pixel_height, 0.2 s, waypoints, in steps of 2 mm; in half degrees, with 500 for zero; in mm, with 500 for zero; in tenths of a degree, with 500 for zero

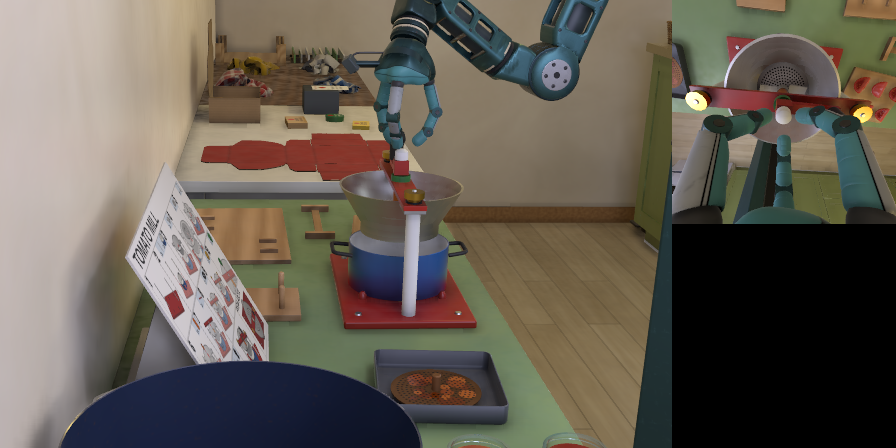R 116 325 1543, -1 100 0, 35 0 94, 33, tips 0 -25 152, 22 12 152, -22 13 152. Base. Camera 1356, 1 30 96, 100 -2 0

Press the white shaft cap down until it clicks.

R401136515500500500492t500504500i496498500m504498500 B500500500
